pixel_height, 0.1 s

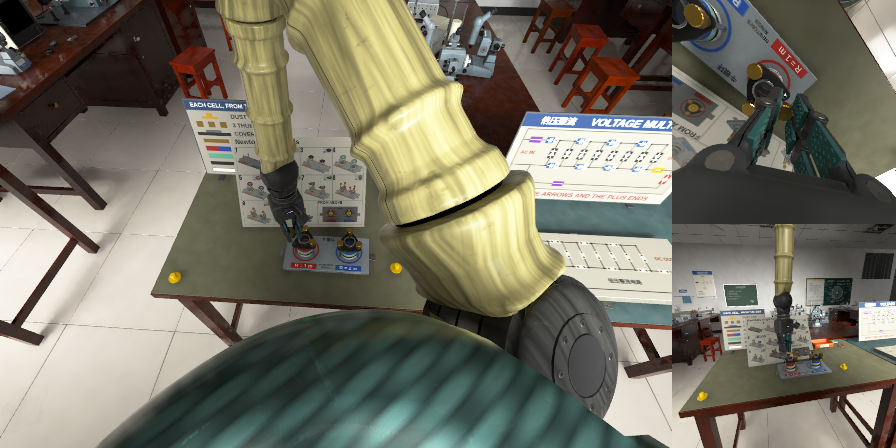R -127 710 497, 1 100 -1, -91 0 -41, 16. Base. Head -38 54. Camera 833, 0 81 59, 100 0 0

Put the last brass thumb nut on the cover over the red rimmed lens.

R292234100500500500484 B500500500
